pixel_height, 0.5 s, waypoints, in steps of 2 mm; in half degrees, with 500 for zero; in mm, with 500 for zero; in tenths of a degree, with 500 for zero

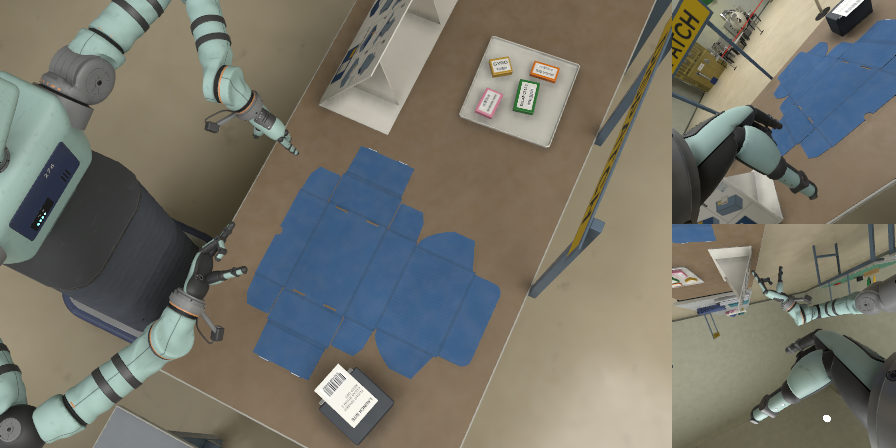R -254 1238 346, 83 -40 39, -31 25 92, 60, tips 13 -11 103, 13 87 104, 5 37 62. L -219 1453 640, 0 100 0, -90 0 43, 60, tips 13 11 103, 13 -88 104, 5 -37 62. Base. Camera 2422, -6 95 30, 100 6 0

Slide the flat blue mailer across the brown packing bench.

R284298537542555603499t500500500i501501500m500500500 L275142485500500500499t500500500i501499500m500500500 B500500500
